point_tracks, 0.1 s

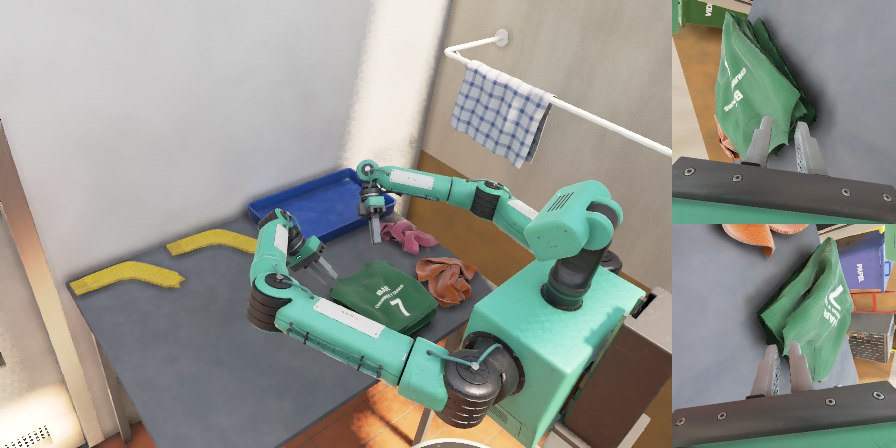R 121 47 1594, 11 98 -19, 20 -21 -96, 12. L -20 147 1468, 68 69 26, -67 43 60, 25. Base. Camera 1100, 9 -79 -61
0: (370.5, 200.0, 1.617)
1: (373.8, 239.7, 1.610)
2: (376.7, 237.8, 1.579)
10: (297.3, 247.0, 1.437)
11: (322.2, 279.4, 1.482)
12: (333.1, 273.3, 1.455)
base: (0.000, 0.000, 0.000)

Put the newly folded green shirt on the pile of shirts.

0: (371.0, 197.1, 1.617)
1: (374.3, 236.8, 1.610)
2: (377.2, 234.8, 1.579)
10: (297.9, 247.3, 1.437)
11: (322.7, 279.6, 1.483)
12: (333.6, 273.5, 1.455)
